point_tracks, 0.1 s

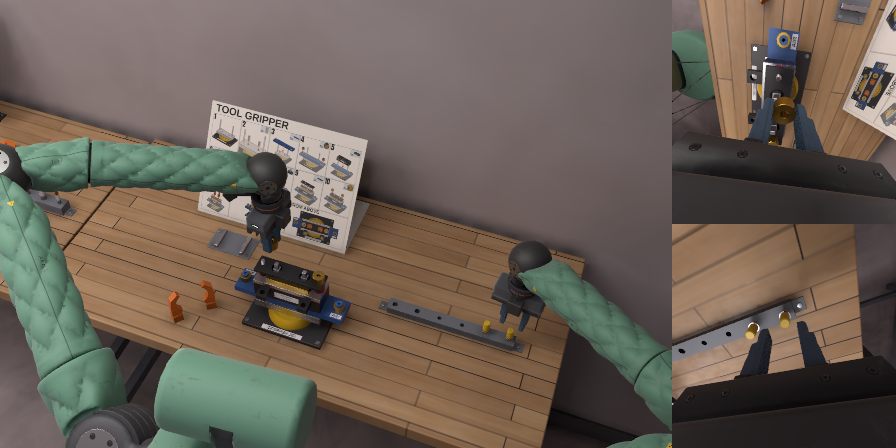R 396 217 1803, -1 67 74, 87 37 -32, 34. L -142 39 1778, 0 67 74, 46 -66 60, 26. Base. Camera 1566, 0 -68 -74
0: (521.6, 287.1, 1.714)
1: (500.7, 315.3, 1.812)
2: (523.4, 325.0, 1.794)
10: (267.4, 203.1, 1.690)
11: (275.9, 233.7, 1.792)
12: (265.4, 247.7, 1.765)
base: (0.000, 0.000, 0.000)

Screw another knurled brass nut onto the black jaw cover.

0: (521.1, 286.9, 1.714)
1: (500.4, 315.1, 1.811)
2: (523.0, 324.8, 1.793)
10: (256.4, 208.9, 1.700)
11: (262.1, 242.7, 1.795)
12: (258.3, 249.1, 1.783)
base: (0.000, 0.000, -0.001)
